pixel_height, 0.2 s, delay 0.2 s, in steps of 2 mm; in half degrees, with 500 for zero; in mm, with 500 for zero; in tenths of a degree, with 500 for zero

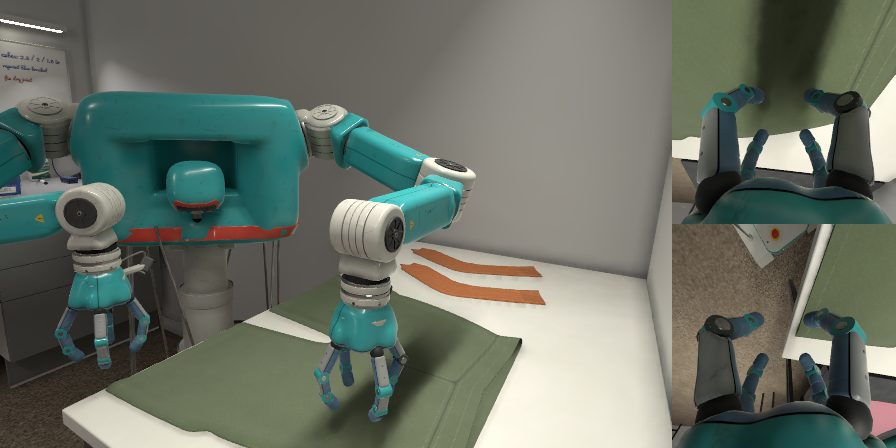R -339 322 577, 0 100 0, 41 0 -91, 60, tips 0 -37 123, 37 0 123, 0 36 123, -37 0 123. L 38 323 476, -1 100 -1, 92 1 39, 60, tips 0 37 123, 37 0 123, 0 -37 123, -37 0 123. Base. Camera 1177, 0 21 98, 100 -2 0

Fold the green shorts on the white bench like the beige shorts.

R118352427500519500501t500500500i501500500m500500500r500500500 L394410427500519499501t500500500i500500499m500500499r500500499
